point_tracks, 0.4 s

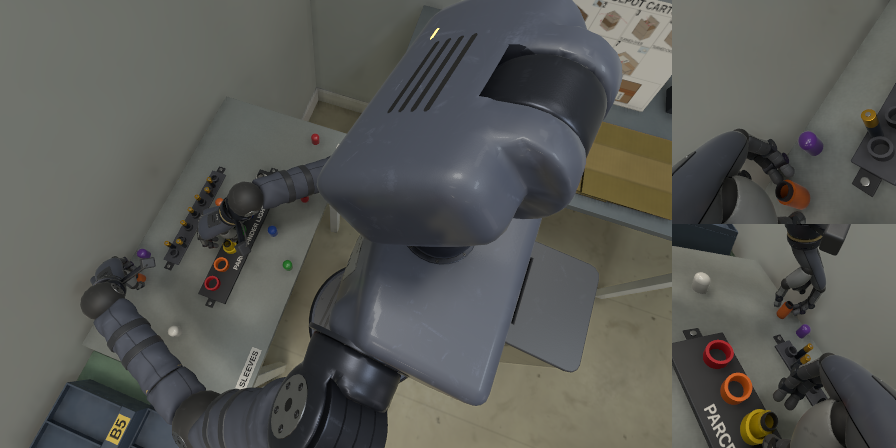R -293 43 886, -1 34 94, -99 15 -6, 33, tips 15 23 124, 24 71 126, 6 70 125, -10 42 58, -22 40 52. L -525 139 884, 0 34 94, 70 68 -24, 35, tips 15 -21 124, 24 -72 125, 6 -72 125, -10 -40 66, -22 -39 59. Base. Camera 1777, 0 -34 -94
0: (207.1, 223.9, 0.773)
1: (233.2, 237.9, 0.887)
2: (212.8, 240.9, 0.884)
3: (0.015, 0.023, 0.124)
4: (0.024, 0.071, 0.126)
5: (0.006, 0.070, 0.125)
6: (-0.010, 0.042, 0.058)
7: (-0.022, 0.040, 0.052)
10: (104.9, 266.0, 0.771)
11: (140.0, 283.7, 0.877)
12: (128.2, 268.6, 0.891)
13: (0.015, -0.021, 0.124)
14: (0.024, -0.072, 0.125)
15: (0.006, -0.072, 0.125)
16: (-0.010, -0.040, 0.066)
17: (-0.022, -0.039, 0.059)
base: (0.000, 0.000, 0.000)

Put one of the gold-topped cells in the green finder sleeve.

0: (182.2, 199.9, 0.764)
1: (212.3, 217.5, 0.879)
2: (190.5, 219.7, 0.876)
3: (0.015, 0.021, 0.124)
4: (0.024, 0.072, 0.126)
5: (0.006, 0.072, 0.125)
6: (-0.010, 0.042, 0.064)
7: (-0.021, 0.039, 0.058)
10: (104.8, 266.0, 0.771)
11: (139.9, 283.7, 0.877)
12: (128.2, 268.6, 0.891)
17: (-0.021, -0.039, 0.059)
